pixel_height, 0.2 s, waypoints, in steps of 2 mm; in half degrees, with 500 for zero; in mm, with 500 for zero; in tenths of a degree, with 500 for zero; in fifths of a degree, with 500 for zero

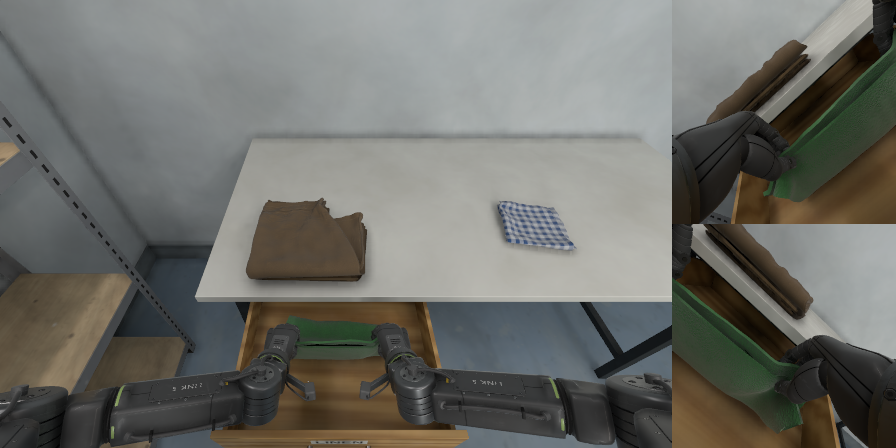R 100 689 287, -6 96 26, -7 -27 96, 0, tips 10 36 103, 23 47 105, 2 51 107, -11 42 103, -24 42 92. L -94 688 286, 6 96 26, -7 27 -96, 1, tips 13 -33 104, 16 -47 105, 3 -47 105, -11 -42 103, -23 -43 92. Base. Head 0 46. Camera 1453, 0 72 70, 100 0 0

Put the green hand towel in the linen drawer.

R380350378496500499499t506527485i493484493m502487494r501499500l500500500 L293351378495500501499t504472484i500517493m500508496r500500500l500500500 B500500500
